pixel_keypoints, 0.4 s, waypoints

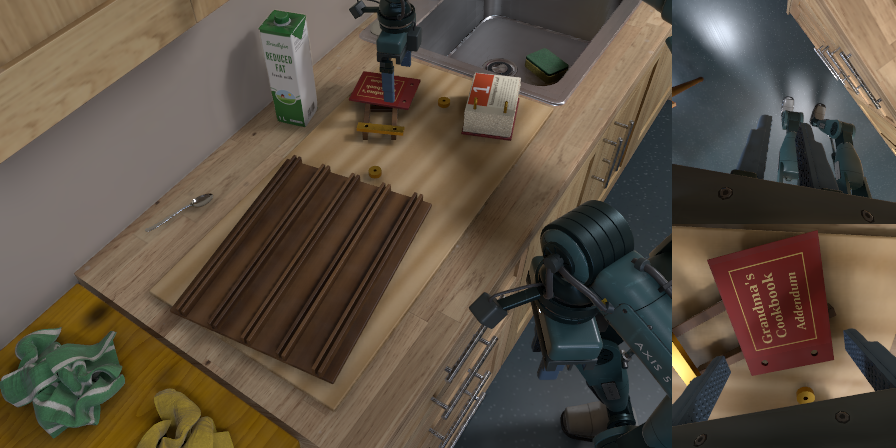R 124 -294 1298, 9 65 75, 34 -73 59, 109. L 237 151 732, 7 64 76, 1 -76 64, 24. Base. Camera 878, -8 -64 -76

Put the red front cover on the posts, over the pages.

R558219516550323515568266514 L727610500 B500500500
